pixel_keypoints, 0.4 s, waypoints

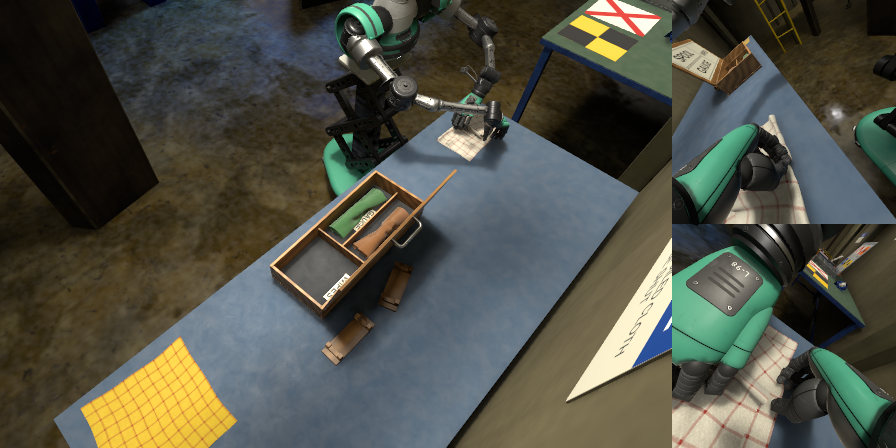R 615 -358 1748, -4 55 83, 72 -56 41, 21, tips 15 30 126, 21 67 127, 3 64 128, -13 64 124, -31 67 113. L 507 -421 1800, -4 54 84, 70 -59 41, 0, tips 12 -54 119, 20 -59 124, 4 -63 123, -12 -60 121, -28 -62 109. Base. Camera 2069, 2 -57 -82

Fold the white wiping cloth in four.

R661331495645373489658357501t500475498i500522498m500524498r501526497l503524496 L629308489t507477485i500517493m500506498r500499500l500500500 B500500500
